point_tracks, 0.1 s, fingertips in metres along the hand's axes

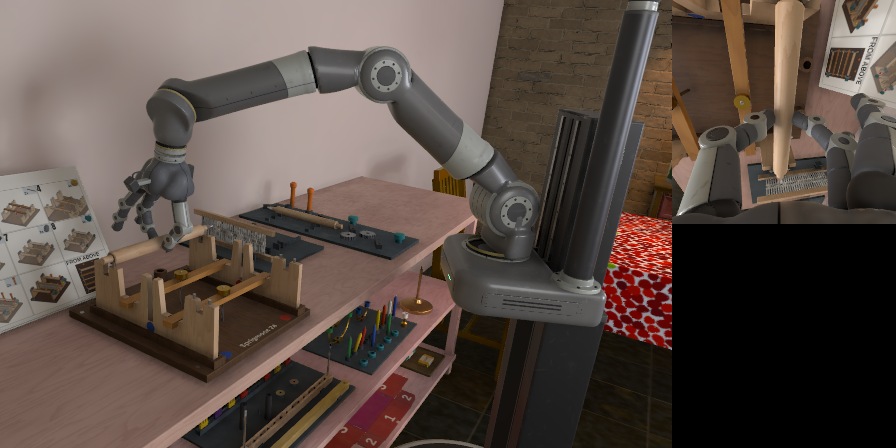R -365 27 1113, -23 89 38, -83 -38 40, 19, tips 0 -23 175, 30 95 176, 0 19 177, -30 97 176. Base. Camera 543, 9 -95 -30
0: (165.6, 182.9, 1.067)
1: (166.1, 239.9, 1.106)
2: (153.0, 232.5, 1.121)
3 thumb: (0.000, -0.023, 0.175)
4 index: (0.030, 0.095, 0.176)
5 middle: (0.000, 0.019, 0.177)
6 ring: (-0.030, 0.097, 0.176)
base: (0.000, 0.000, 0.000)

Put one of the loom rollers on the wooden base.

0: (165.6, 185.4, 1.069)
1: (163.5, 240.8, 1.110)
2: (155.4, 236.2, 1.120)
3 thumb: (0.000, 0.005, 0.162)
5 middle: (0.000, -0.020, 0.155)
6 ring: (-0.030, 0.098, 0.176)
